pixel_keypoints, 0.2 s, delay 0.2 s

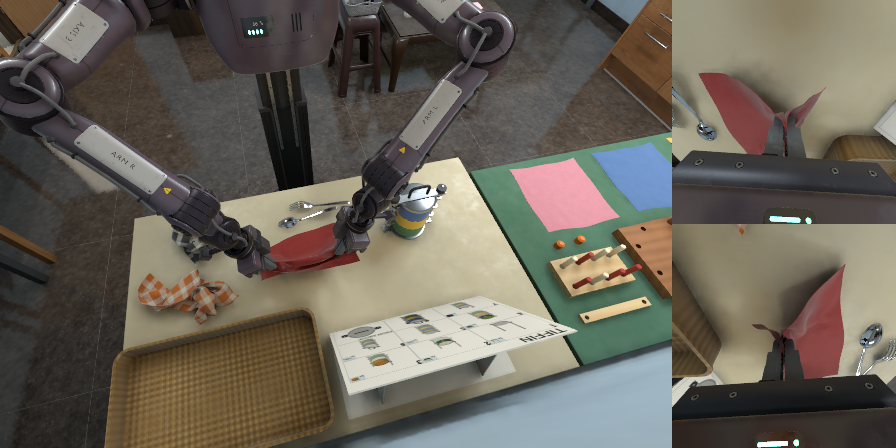R -170 104 826, 34 43 84, -24 -82 52, 2. L 9 67 850, -33 57 75, 24 82 -52, 2. Base. Camera 844, 1 -51 -86

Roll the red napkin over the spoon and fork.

R408539493435571491435563487 L520503494504547492503541488
